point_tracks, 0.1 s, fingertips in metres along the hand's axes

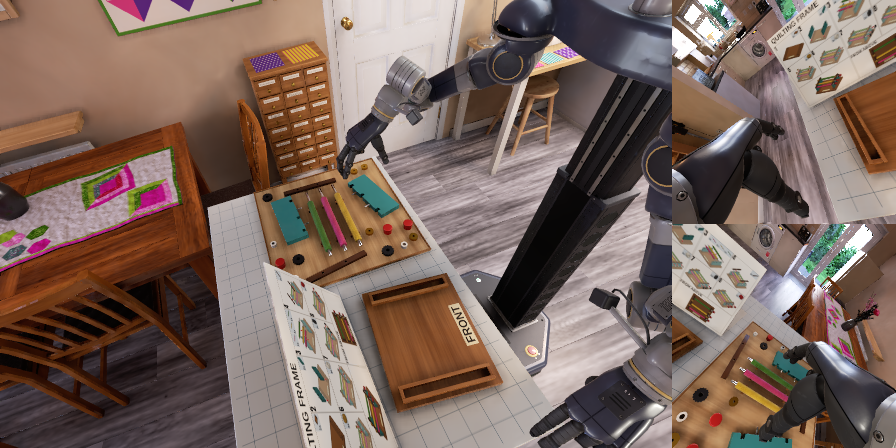R 77 -151 878, 10 64 76, -94 32 -14, 96, tips 15 -12 123, 23 106 124, 6 106 125, -10 40 66, -22 39 60. L 371 307 534, 10 64 76, 87 -43 25, 96, tips 15 12 123, 23 -106 124, 6 -106 125, -10 -40 66, -22 -39 60. Base. Camera 1715, -10 -64 -76
0: (362.1, 126.5, 0.787)
1: (384.2, 159.4, 0.886)
2: (343.5, 172.3, 0.869)
3 thumb: (0.015, -0.012, 0.123)
4 index: (0.023, 0.106, 0.124)
5 middle: (0.006, 0.106, 0.125)
6 ring: (-0.010, 0.040, 0.066)
7 little: (-0.022, 0.039, 0.060)
10: (603.9, 395.5, 0.443)
11: (590.2, 394.1, 0.548)
12: (540.0, 435.6, 0.520)
13 thumb: (0.015, 0.012, 0.123)
14 index: (0.023, -0.106, 0.124)
15 middle: (0.006, -0.106, 0.125)
16 ring: (-0.010, -0.040, 0.066)
17 little: (-0.022, -0.039, 0.060)
base: (0.000, 0.000, 0.000)

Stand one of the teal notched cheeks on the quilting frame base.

0: (362.3, 135.6, 0.806)
1: (383.9, 166.8, 0.905)
2: (344.1, 179.5, 0.889)
5 middle: (0.005, 0.106, 0.125)
6 ring: (-0.010, 0.040, 0.067)
7 little: (-0.021, 0.039, 0.060)
10: (595.0, 400.1, 0.463)
11: (583.5, 397.9, 0.568)
12: (534.8, 438.1, 0.539)
17 little: (-0.021, -0.039, 0.060)
